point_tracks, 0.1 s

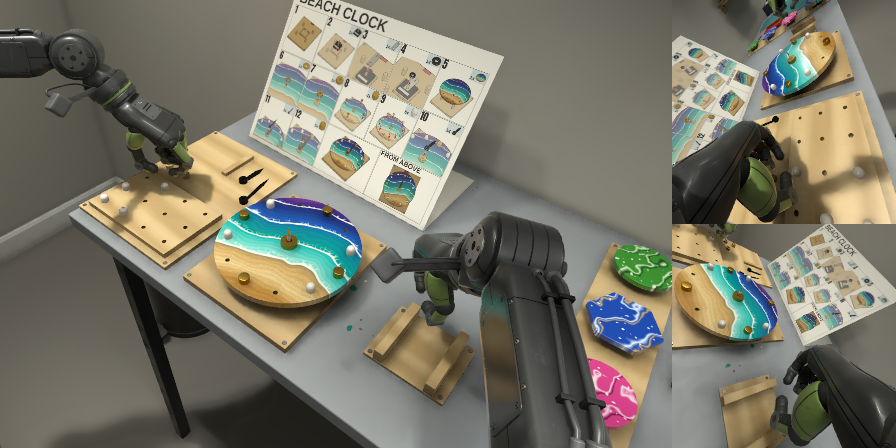R 112 99 627, -6 73 68, -11 -68 72, 8, tips 18 31 106, 18 63 108, 7 44 74, -10 40 66, -21 39 60. L -292 -83 850, -6 73 68, -99 -14 6, 8, tips 17 -31 106, 18 -64 108, 6 -43 74, -10 -40 66, -22 -39 59. Base. Camera 571, 6 -73 -68
0: (443.4, 233.2, 0.546)
1: (426.6, 310.3, 0.617)
2: (421.3, 292.9, 0.637)
3: (0.018, 0.031, 0.106)
4: (0.018, 0.063, 0.108)
5: (0.007, 0.044, 0.074)
6: (-0.010, 0.040, 0.066)
7: (-0.021, 0.039, 0.060)
10: (150.6, 112.3, 0.768)
11: (156.1, 173.1, 0.851)
12: (171.7, 175.4, 0.849)
13: (0.017, -0.031, 0.106)
14: (0.018, -0.064, 0.108)
15: (0.006, -0.043, 0.074)
16: (-0.010, -0.040, 0.066)
17: (-0.022, -0.039, 0.059)
base: (0.000, 0.000, 0.000)

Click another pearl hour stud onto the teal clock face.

0: (443.4, 233.2, 0.546)
1: (426.5, 310.3, 0.618)
2: (421.3, 292.9, 0.638)
4: (0.017, 0.063, 0.108)
5: (0.007, 0.044, 0.073)
6: (-0.010, 0.040, 0.065)
10: (150.7, 114.0, 0.770)
11: (156.1, 174.5, 0.852)
12: (171.8, 176.8, 0.851)
14: (0.017, -0.063, 0.107)
17: (-0.021, -0.039, 0.059)
